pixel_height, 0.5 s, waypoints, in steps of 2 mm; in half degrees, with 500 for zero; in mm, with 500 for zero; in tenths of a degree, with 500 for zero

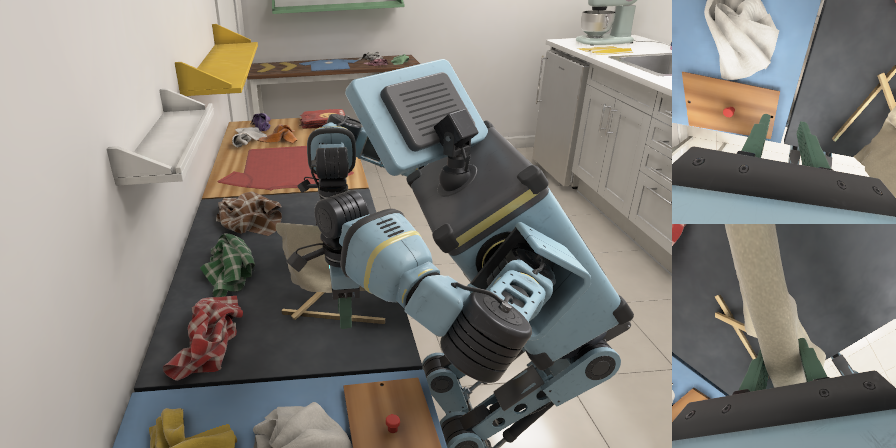R -30 657 1154, -1 100 1, 36 0 93, 38. L -10 621 823, -1 100 1, -8 -1 100, 39. Base. Camera 1600, -2 46 89, 100 4 0

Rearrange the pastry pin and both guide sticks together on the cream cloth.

R334240474500500500494 L318307477500500500500 B500500500
